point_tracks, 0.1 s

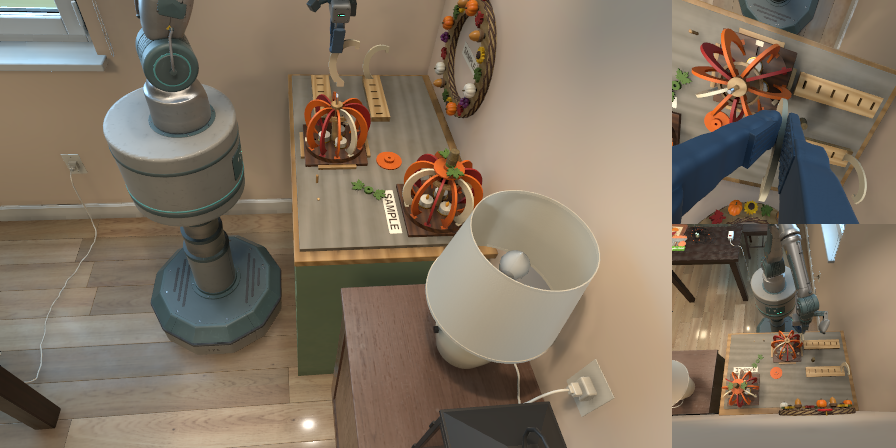R -1 -492 1224, -7 62 78, -9 -79 61, 5. Base. Camera 1755, 6 -63 -77
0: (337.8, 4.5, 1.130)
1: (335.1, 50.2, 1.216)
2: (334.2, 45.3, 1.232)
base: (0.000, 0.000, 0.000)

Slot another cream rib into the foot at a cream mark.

0: (322.5, 2.0, 1.084)
1: (321.0, 49.3, 1.171)
2: (320.5, 45.4, 1.183)
